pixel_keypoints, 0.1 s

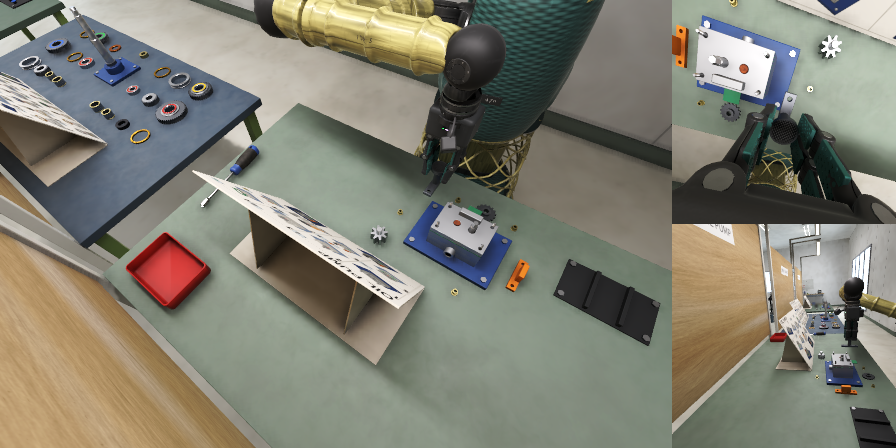R 218 -121 662, 7 53 84, -80 -48 37, 31. Base. Camera 674, -8 -52 -85

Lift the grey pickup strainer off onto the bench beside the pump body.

R606341573604411567587400560 B500500500
